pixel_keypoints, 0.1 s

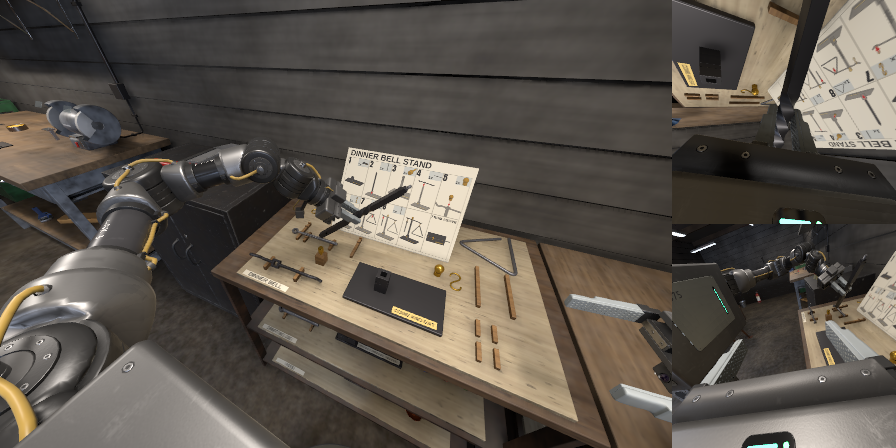R 331 147 280, -93 -16 32, 35 -55 76, 110. L 56 -22 632, 75 41 52, 8 -84 54, 20. Base. Head 27 38. Camera 1339, 0 -79 -62

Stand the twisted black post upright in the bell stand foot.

R885729497 L487460459526481432526489447
